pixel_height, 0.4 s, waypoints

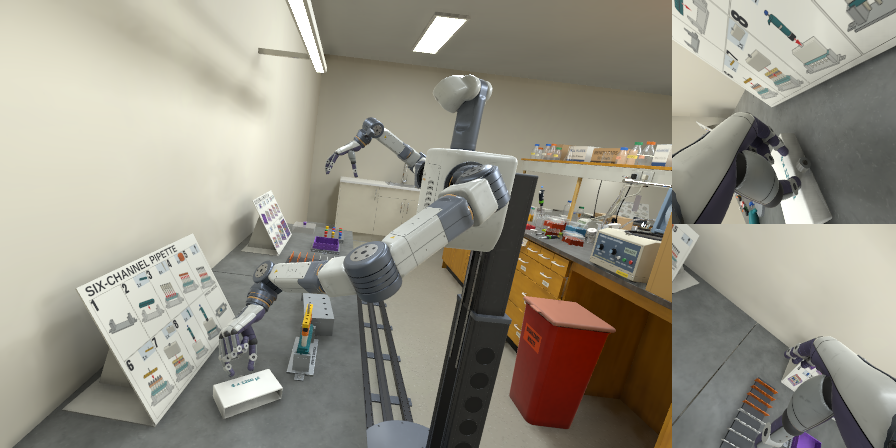R 36 102 1435, 0 100 0, -100 0 -2, 96, tips 15 -12 123, 21 106 124, 4 106 125, -13 107 122, -28 104 102. L -160 520 704, 32 83 -46, 82 0 57, 17, tips 15 -24 125, 15 -70 126, 6 -43 74, -10 -40 66, -22 -39 60. Base. Camera 565, 3 22 98, 99 -12 0

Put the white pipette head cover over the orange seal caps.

R341172462 L240371033500500500499t500500500i499500500m500500500r500500500l500500500 B500500500
